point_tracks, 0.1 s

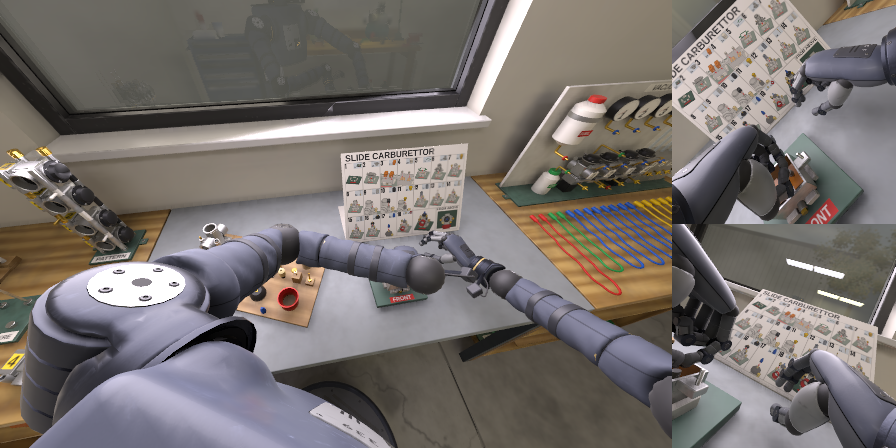R 288 79 715, -52 13 85, -24 -97 1, 23, tips 15 28 124, 23 65 125, 6 66 125, -10 41 66, -22 39 59. L 193 141 647, 1 63 77, -7 77 -63, 0, tips 18 -40 106, 20 -51 108, 7 -43 72, -10 -40 63, -21 -39 57. Base. Head 32 48. Camera 632, 0 -67 -74
0: (462.9, 246.0, 0.613)
1: (426.9, 254.3, 0.715)
2: (423.7, 241.3, 0.715)
3: (0.015, 0.028, 0.124)
4: (0.023, 0.065, 0.125)
5: (0.006, 0.066, 0.125)
6: (-0.010, 0.041, 0.066)
7: (-0.022, 0.039, 0.059)
10: (412.8, 249.1, 0.555)
11: (402.3, 274.8, 0.641)
12: (401.4, 268.5, 0.654)
13: (0.018, -0.040, 0.106)
14: (0.020, -0.051, 0.108)
15: (0.007, -0.043, 0.072)
16: (-0.010, -0.040, 0.063)
17: (-0.021, -0.039, 0.057)
base: (0.000, 0.000, 0.000)
head: (0.566, 0.838)

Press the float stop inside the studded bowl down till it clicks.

0: (462.8, 246.0, 0.613)
1: (426.9, 254.3, 0.715)
2: (423.7, 241.3, 0.715)
5: (0.006, 0.065, 0.125)
7: (-0.021, 0.039, 0.059)
10: (412.4, 250.0, 0.558)
11: (402.0, 275.5, 0.644)
12: (401.2, 269.2, 0.657)
13: (0.018, -0.042, 0.105)
14: (0.020, -0.049, 0.107)
15: (0.007, -0.043, 0.069)
16: (-0.010, -0.041, 0.061)
17: (-0.021, -0.040, 0.055)
